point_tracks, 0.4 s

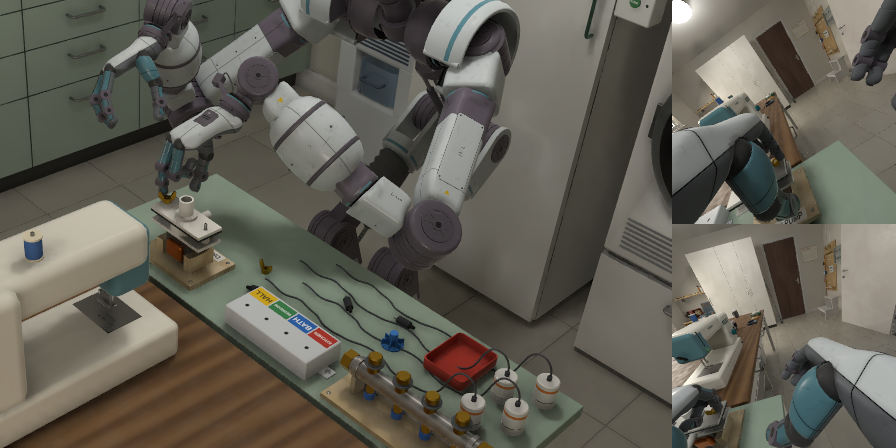R -406 -221 2097, 21 97 -13, -91 14 -39, 74, tips 21 11 153, 30 105 155, 6 105 154. L -303 -76 2021, -28 89 37, 64 -12 76, 38, tips 21 -18 153, 21 -98 155, 9 -54 93. Base. Camera 1211, 10 -83 -55
0: (123.0, 56.9, 2.113)
1: (156.4, 111.1, 2.115)
2: (110.5, 115.8, 2.079)
3: (0.021, 0.011, 0.153)
4: (0.030, 0.105, 0.155)
5: (0.006, 0.105, 0.154)
10: (193.0, 126.8, 1.977)
11: (190.0, 182.3, 2.043)
12: (167.6, 185.0, 1.999)
13: (0.021, -0.018, 0.153)
14: (0.021, -0.098, 0.155)
15: (0.009, -0.054, 0.093)
base: (0.000, 0.000, 0.000)

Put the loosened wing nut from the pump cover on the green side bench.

0: (123.0, 57.0, 2.112)
1: (156.4, 111.2, 2.115)
2: (110.5, 115.9, 2.079)
3: (0.022, 0.011, 0.153)
4: (0.030, 0.106, 0.155)
10: (190.6, 132.9, 1.955)
11: (187.5, 188.7, 2.022)
12: (164.7, 191.6, 1.978)
13: (0.021, -0.017, 0.153)
15: (0.009, -0.054, 0.092)
